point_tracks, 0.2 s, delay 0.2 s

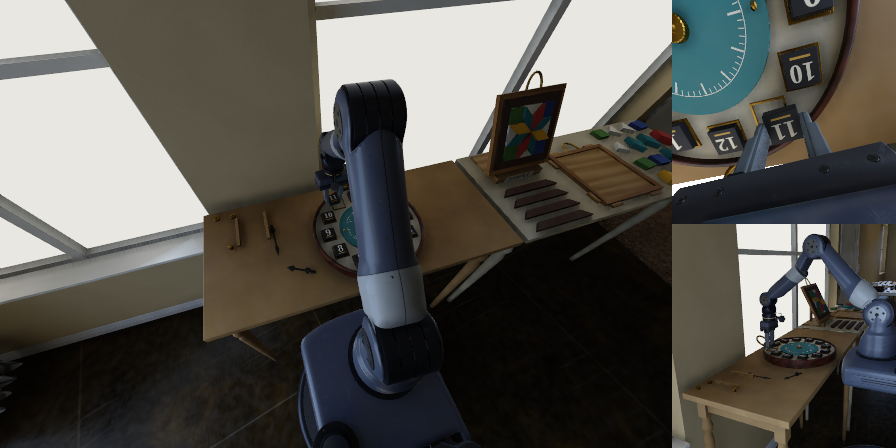R -10 -95 883, -1 58 81, -93 28 -22, 39. Base. Camera 734, 0 -58 -81
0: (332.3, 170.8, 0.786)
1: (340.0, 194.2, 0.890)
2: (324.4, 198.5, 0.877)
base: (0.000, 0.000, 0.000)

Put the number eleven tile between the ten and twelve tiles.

0: (336.7, 170.9, 0.788)
1: (339.2, 195.7, 0.888)
2: (333.8, 196.9, 0.884)
base: (0.000, 0.000, -0.001)
